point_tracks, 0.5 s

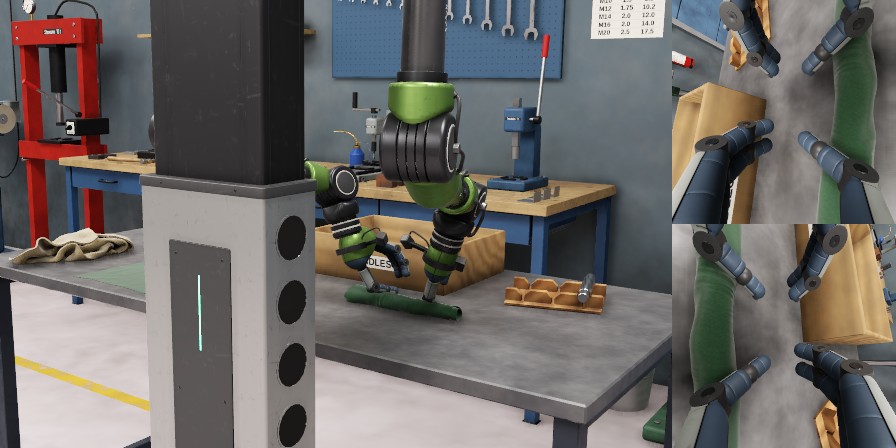R 199 123 1690, 0 52 85, 41 -78 47, 26, tips 0 -23 146, 12 20 147, -12 19 147. L 124 114 1740, 70 60 39, -41 78 -47, 26, tips 0 24 146, 12 -19 147, -12 -20 146. Base. Camera 458, 0 -99 -17
0: (440.9, 255.2, 1.588)
1: (430.4, 293.8, 1.679)
2: (438.5, 275.2, 1.701)
3: (0.000, -0.023, 0.146)
4: (0.012, 0.020, 0.147)
5: (-0.012, 0.019, 0.147)
10: (355.0, 244.1, 1.694)
11: (390.9, 287.7, 1.729)
12: (399.3, 269.4, 1.751)
13: (0.000, 0.024, 0.146)
14: (0.012, -0.019, 0.147)
15: (-0.012, -0.020, 0.146)
base: (0.000, 0.000, 0.000)

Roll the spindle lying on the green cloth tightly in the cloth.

0: (440.8, 257.8, 1.587)
1: (430.4, 296.3, 1.679)
2: (438.9, 276.4, 1.701)
3: (0.000, -0.026, 0.146)
4: (0.012, 0.019, 0.147)
10: (354.6, 246.0, 1.694)
11: (390.6, 289.4, 1.730)
12: (399.1, 270.7, 1.752)
13: (0.000, 0.025, 0.147)
14: (0.012, -0.020, 0.147)
15: (-0.012, -0.019, 0.147)
